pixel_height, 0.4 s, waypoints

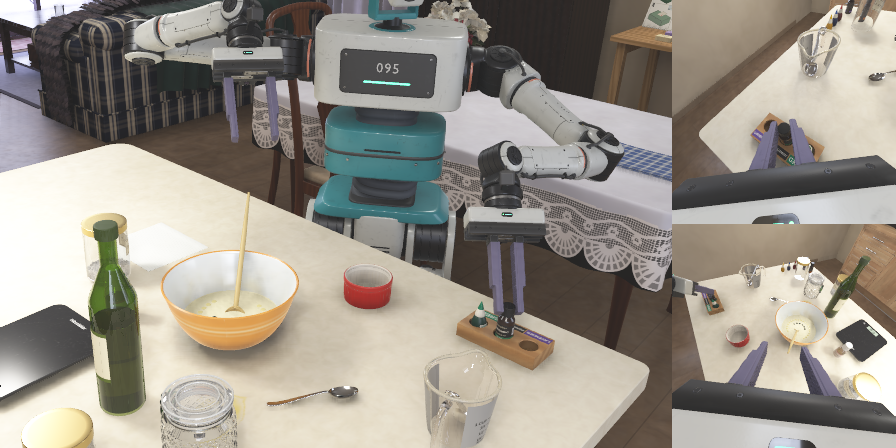R -129 476 1346, 15 71 -69, -98 0 -22, 60. L 308 672 1100, 1 71 -70, -100 0 -2, 22. Base. Camera 749, 2 44 90, 100 -4 0

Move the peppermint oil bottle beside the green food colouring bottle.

R254132274500499500500 L507308071500501499513 B500500500
